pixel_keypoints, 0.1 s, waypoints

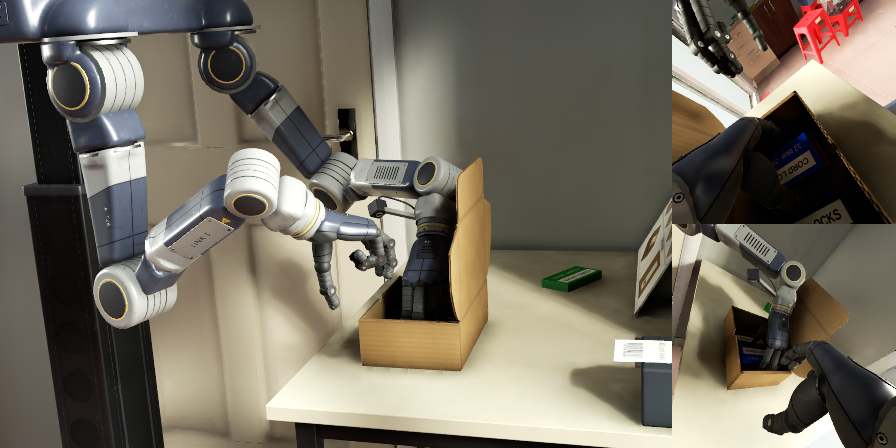R 31 84 1259, 28 89 36, 76 -43 48, 76, tips 15 1 124, 24 93 125, 6 92 125, -10 40 67, -22 39 60. L 132 158 1393, 7 97 21, 32 -22 92, 77, tips 15 0 124, 21 -92 125, 4 -92 125, -13 -93 121, -27 -91 108. Base. Camera 498, -7 -97 -21

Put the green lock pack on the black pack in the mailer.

R498472501494613499548563501t500500500i500500500m500500500r500499501l500500500 L580539500591635502577668498t500500500i500500500m500500500r500500500l499497499 B500500500
